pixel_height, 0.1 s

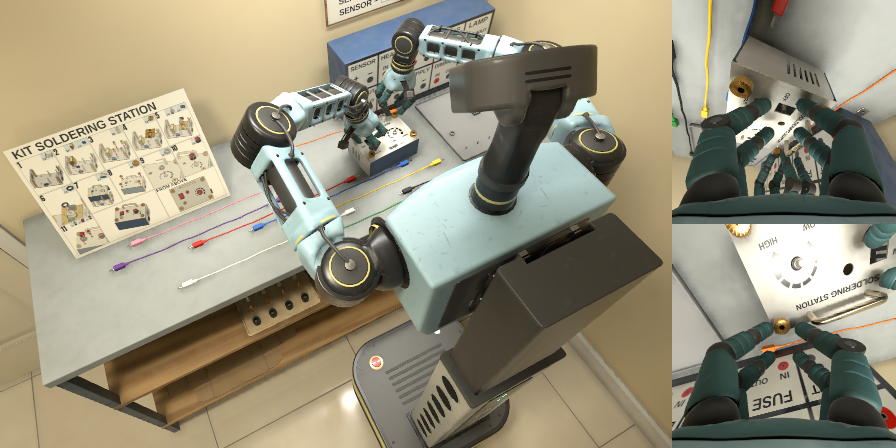R 114 867 948, -11 99 2, -97 -11 -21, 21, tips 19 -18 131, 19 19 131, -19 18 131, -19 -18 131. L 40 871 839, 21 93 30, -82 0 57, 25, tips 19 20 131, 19 -21 131, -19 -19 131, -19 19 131. Base. Camera 963, -4 84 54, 100 5 0

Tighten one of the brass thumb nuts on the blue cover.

R388108091507429504492t500504500i500496500m500495500r500505500 L367140078500500500502t502498500i500496503m500500500r500500500 B500500500
